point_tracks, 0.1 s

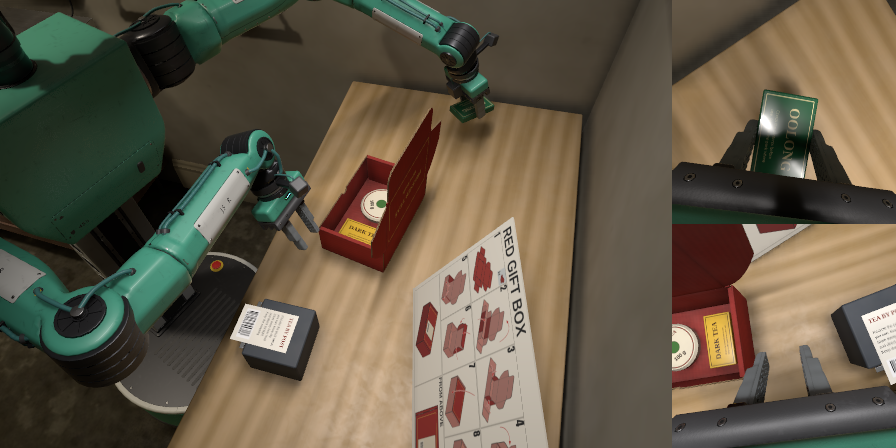R -57 22 923, 44 69 57, -47 72 -51, 35. L 344 -298 1189, 39 42 82, 44 70 -56, 57. Base. Camera 905, -8 -60 -80
0: (273.8, 189.6, 0.854)
1: (312.6, 224.3, 0.937)
2: (298.4, 245.0, 0.909)
10: (463.8, 72.2, 1.091)
11: (481.0, 113.3, 1.168)
12: (462.5, 96.2, 1.211)
base: (0.000, 0.000, 0.000)

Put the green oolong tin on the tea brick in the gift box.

0: (273.8, 189.6, 0.854)
1: (312.7, 224.3, 0.936)
2: (298.5, 245.0, 0.908)
10: (443.0, 67.5, 1.085)
11: (458.5, 112.2, 1.157)
12: (449.9, 95.2, 1.197)
